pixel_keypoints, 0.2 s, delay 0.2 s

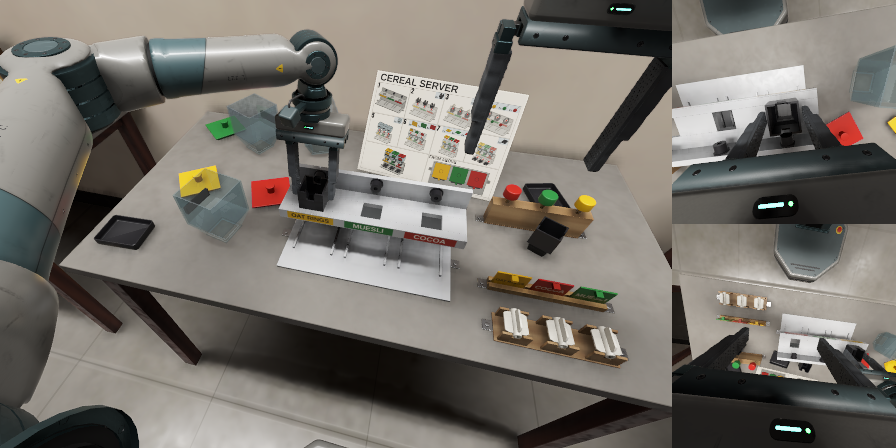R 236 -90 390, 0 67 75, -97 -18 16, 128. L -47 -73 693, -3 75 66, -97 -18 15, 66. Base. Camera 635, 0 -66 -75

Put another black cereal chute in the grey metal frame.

R753255581764423545639381580 L475349462456427467496437467 B500500500
